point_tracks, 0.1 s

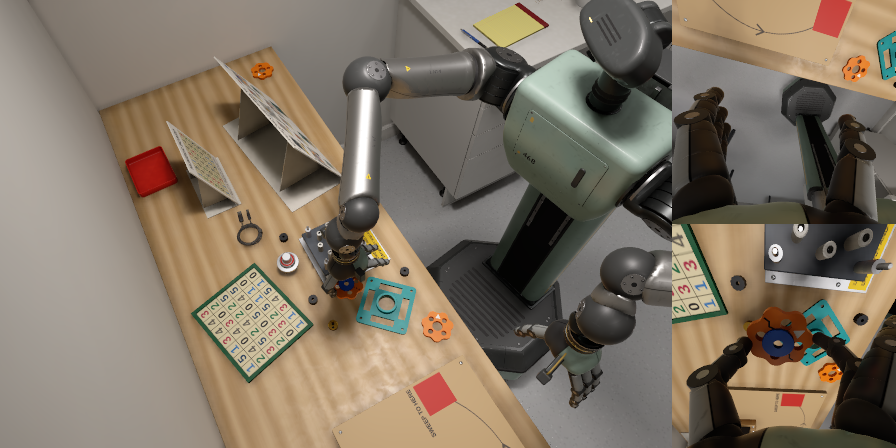R 30 136 1195, 5 50 86, 78 -56 27, 70, tips 0 -47 145, 23 104 128, 0 41 147, -23 100 131. L 403 258 930, 4 51 86, -60 -67 43, 126, tips 0 76 145, 23 -74 147, 0 -74 147, -23 -74 147. Base. Camera 1222, -4 -51 -86
0: (345.5, 257.8, 1.092)
1: (332.5, 290.8, 1.183)
2: (361.7, 268.7, 1.208)
3: (0.000, -0.047, 0.145)
4: (0.023, 0.104, 0.128)
5: (0.000, 0.041, 0.147)
6: (-0.023, 0.100, 0.131)
10: (574.7, 340.9, 0.827)
11: (520.6, 330.8, 0.961)
12: (582.3, 392.5, 0.899)
13: (0.000, 0.076, 0.145)
14: (0.023, -0.074, 0.147)
15: (0.000, -0.074, 0.147)
16: (-0.023, -0.074, 0.147)
base: (0.000, 0.000, 0.000)

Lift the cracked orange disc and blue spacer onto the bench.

0: (350.5, 281.4, 1.085)
1: (337.2, 307.2, 1.183)
2: (366.6, 296.3, 1.193)
3: (0.000, -0.041, 0.145)
4: (0.023, 0.103, 0.129)
5: (0.000, 0.029, 0.145)
10: (574.7, 340.8, 0.827)
11: (520.6, 330.6, 0.961)
12: (582.3, 392.4, 0.899)
